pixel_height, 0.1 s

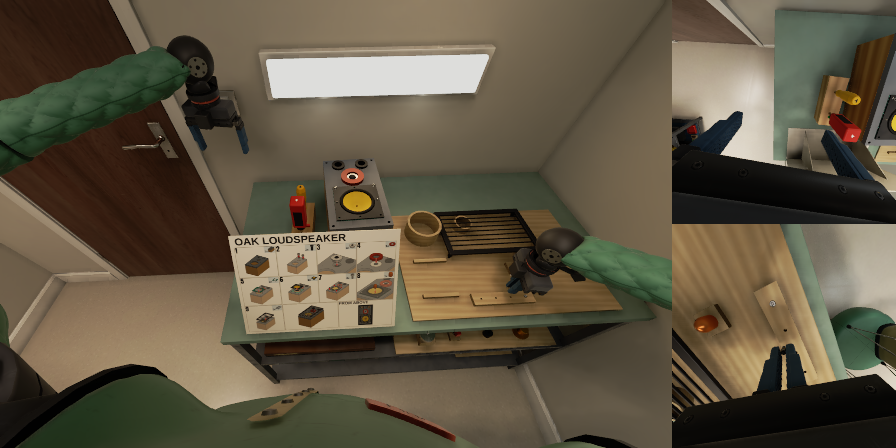R 507 709 340, 0 100 0, -14 0 -99, 8. L -304 423 613, 0 100 0, 99 0 -13, 110. Base. Camera 780, 0 78 63, 100 0 0

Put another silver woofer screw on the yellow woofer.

R498275096500497500492 L223146356500500500500 B500500500
